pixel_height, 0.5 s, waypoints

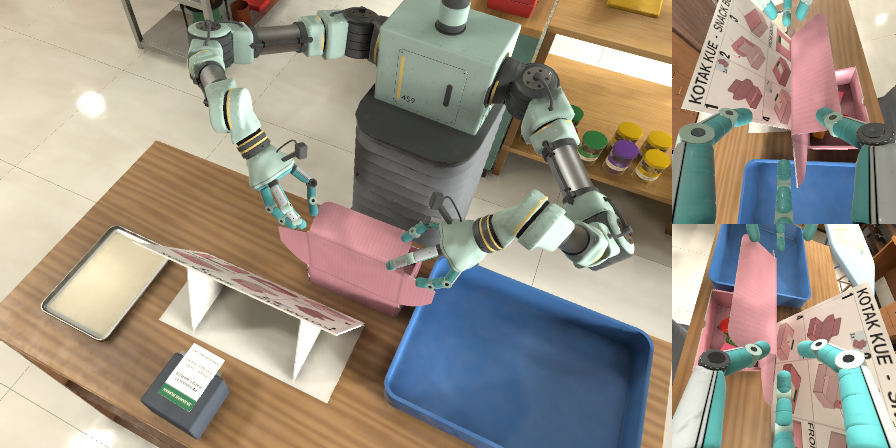R -65 800 577, 52 68 -51, -75 7 -66, 37, tips 0 -27 147, 23 13 146, -24 14 147. L 134 799 479, -72 69 10, 7 -7 100, 81, tips 0 49 147, 42 -24 147, -42 -24 146. Base. Camera 1060, 0 82 57, 100 0 0

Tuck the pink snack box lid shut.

R300224245502501498544t500478500i520511500m481511500 L406267245502499501499t500500500i500500500m501500501 B500500500
